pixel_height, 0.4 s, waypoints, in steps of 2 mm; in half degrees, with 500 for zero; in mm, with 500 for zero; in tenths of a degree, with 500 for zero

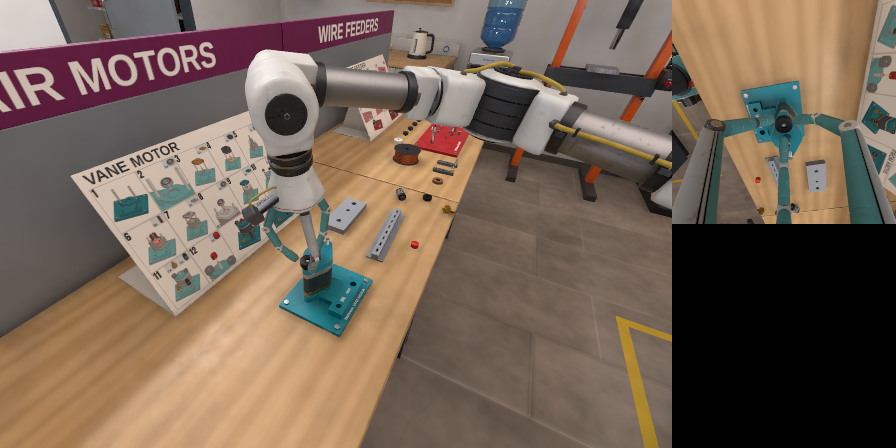R -38 398 417, 8 99 14, -38 -10 92, 33, tips 0 -23 199, 20 11 199, -20 11 199. Base. Camera 1377, 2 61 79, 100 -4 0

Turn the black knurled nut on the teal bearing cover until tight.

R306259486490371482491t500505500i497498500m504498500 B500500500
